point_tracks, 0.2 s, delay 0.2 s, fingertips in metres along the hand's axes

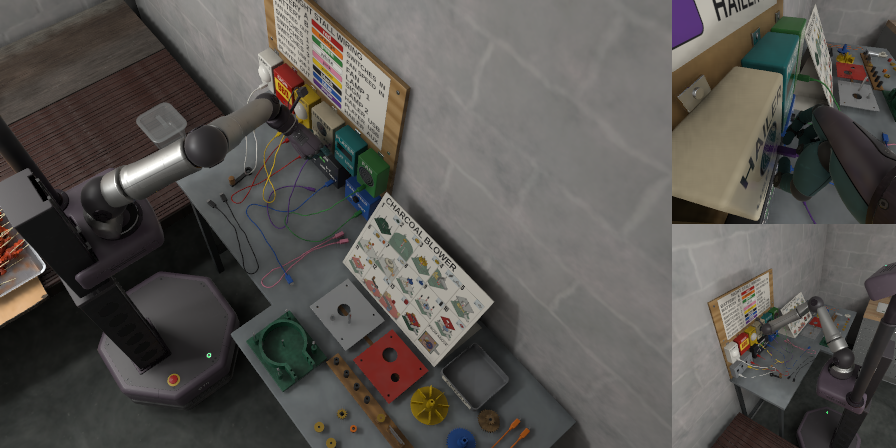R -34 -233 1795, 45 15 88, 56 73 -41, 8, tips 14 30 106, 18 63 110, 7 44 64, -10 42 56, -22 41 51. Base. Camera 1634, 1 -50 -87
0: (305.1, 136.6, 1.689)
1: (321.7, 144.5, 1.801)
2: (326.7, 150.7, 1.789)
3 thumb: (0.014, 0.030, 0.106)
4 index: (0.018, 0.063, 0.110)
5 middle: (0.007, 0.044, 0.064)
6 ring: (-0.010, 0.042, 0.056)
7 little: (-0.022, 0.041, 0.051)
base: (0.000, 0.000, 0.000)

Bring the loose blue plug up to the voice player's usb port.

0: (290.5, 138.8, 1.640)
1: (309.2, 146.2, 1.751)
2: (314.9, 153.8, 1.737)
3 thumb: (0.017, 0.027, 0.106)
4 index: (0.017, 0.068, 0.108)
5 middle: (0.007, 0.043, 0.073)
6 ring: (-0.010, 0.041, 0.063)
7 little: (-0.021, 0.040, 0.058)
